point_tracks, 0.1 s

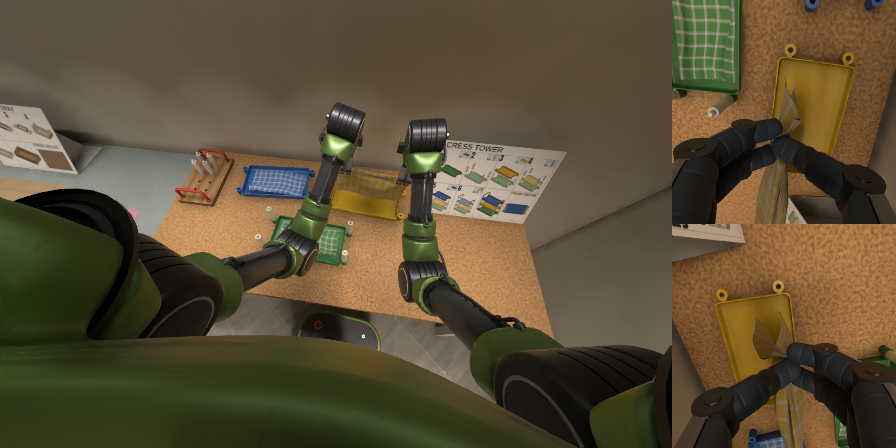R 220 -152 733, 0 47 88, -27 85 -45, 0, tips 0 4 141, 12 11 144, -12 11 146. L 35 -191 752, 0 47 89, 18 -87 46, 0, tips 0 0 140, 12 -10 144, -12 -12 143. Base. Camera 845, 0 -46 -89
0: (413.7, 148.5, 0.626)
1: (402.7, 174.1, 0.737)
2: (401.9, 178.7, 0.728)
3: (0.000, 0.004, 0.141)
4: (0.012, 0.011, 0.144)
5: (-0.012, 0.011, 0.146)
10: (347.4, 137.3, 0.646)
11: (346.0, 163.8, 0.756)
12: (345.0, 168.3, 0.747)
13: (0.000, 0.000, 0.140)
14: (0.012, -0.010, 0.144)
15: (-0.012, -0.012, 0.143)
base: (0.000, 0.000, 0.000)

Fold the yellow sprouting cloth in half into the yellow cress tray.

0: (411.7, 147.2, 0.646)
1: (401.3, 172.3, 0.757)
2: (400.5, 176.8, 0.748)
3: (0.000, 0.024, 0.125)
4: (0.012, -0.007, 0.136)
5: (-0.012, -0.013, 0.133)
10: (347.1, 136.2, 0.664)
11: (345.8, 162.2, 0.775)
12: (344.9, 166.5, 0.766)
13: (0.000, -0.018, 0.127)
14: (0.012, 0.008, 0.135)
15: (-0.012, 0.005, 0.136)
